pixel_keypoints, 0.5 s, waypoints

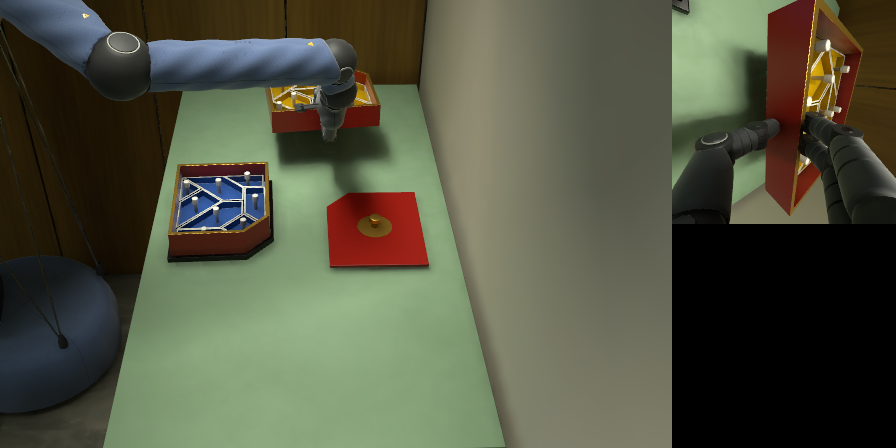R -27 -261 1929, -12 7 99, -9 -99 6, 8, tips 0 -17 174, 15 14 178, -15 13 179. Base. Camera 1955, 2 -78 -62

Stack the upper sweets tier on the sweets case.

R417347466436366466438354465t500523490i500475486m500474485 B500500500
